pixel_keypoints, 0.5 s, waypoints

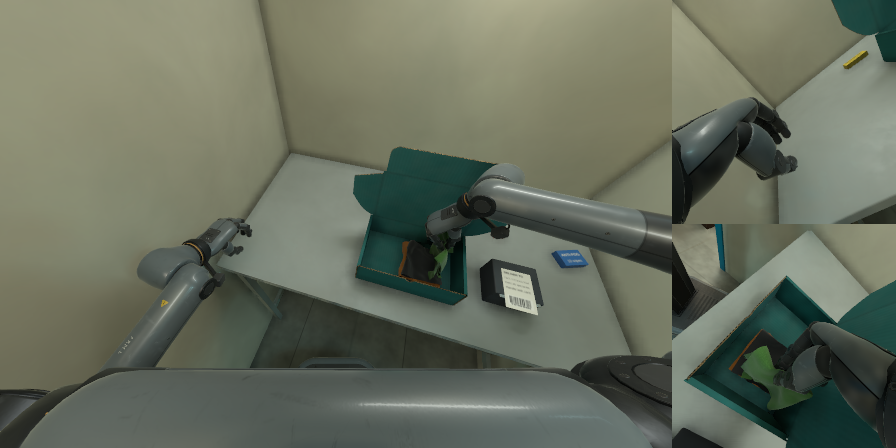R 295 58 618, 35 62 70, -90 2 44, 0, tips 17 36 124, 24 50 125, 6 49 125, -14 43 56. L -272 49 651, 10 27 96, -27 93 -24, 29, tips 17 -24 123, 26 -70 124, 6 -70 124, -15 -70 121. Base. Head 0 54. Camera 679, 0 -58 -81

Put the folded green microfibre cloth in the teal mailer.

R576496578584534568577534567t503522492i499488495m500490494r500499501 L381509500402538499410510502t500500500i500500500m500500500r500500500 B500500500
